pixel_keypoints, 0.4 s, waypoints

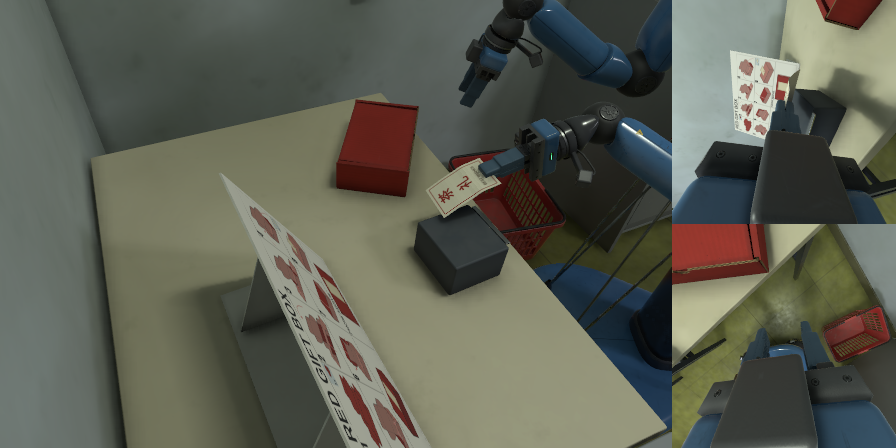R 293 -291 1169, -31 63 71, 11 -72 69, 47. L 269 -93 925, -92 39 -4, 23 62 75, 0. Base. Camera 1537, 0 -70 -72

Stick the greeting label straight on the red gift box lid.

R596198476572283480574262477 L662338563600363584599353590
